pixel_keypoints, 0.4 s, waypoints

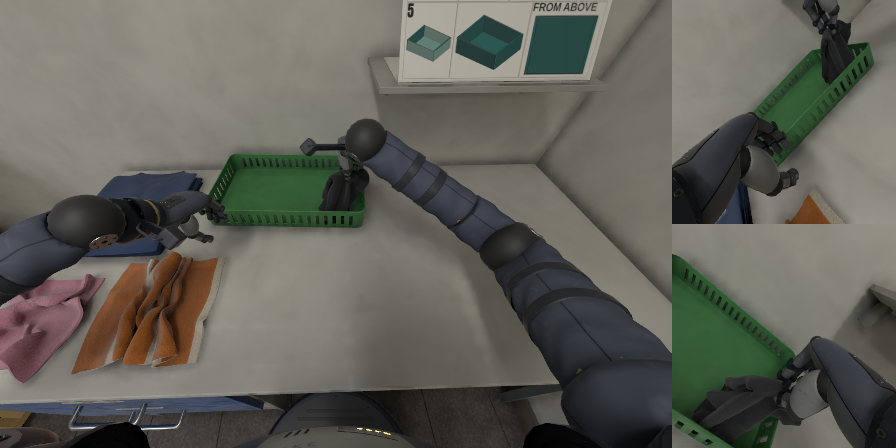R 24 -143 639, -2 48 88, -9 -88 47, 4, tips 10 28 123, 21 45 124, 5 48 126, -13 49 122, -28 49 109. L -271 10 534, 6 49 87, -31 84 -45, 31, tips 15 -24 124, 21 -70 125, 4 -70 125, -12 -70 121, -28 -72 109. Base. Head 0 49. Camera 924, 0 -66 -75

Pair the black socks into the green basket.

R505383717502419702502413690t510537484i498482491m500488493r500498499l500500500 L345458500371522497385489503t500500500i500500500m500500500r500500500l501500500 B500500500
